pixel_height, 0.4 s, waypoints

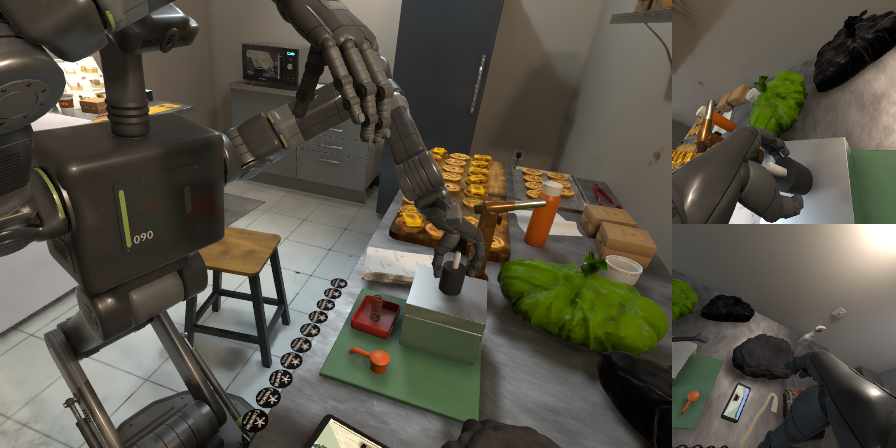R 9 105 466, 0 100 0, 78 0 -62, 96, tips 15 -12 123, 21 106 124, 4 106 125, -13 107 122, -28 104 102. L 265 434 665, 0 100 -1, -97 0 -24, 55, tips 15 -12 125, 23 -82 126, 6 -81 126, -10 -41 66, -21 -39 59. Base. Camera 606, 3 46 89, 100 -7 0

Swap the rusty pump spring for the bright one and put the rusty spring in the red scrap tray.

R337117501500500500500 L453269172501392501500t500500500i501500500m500500500l500500500 B501500500
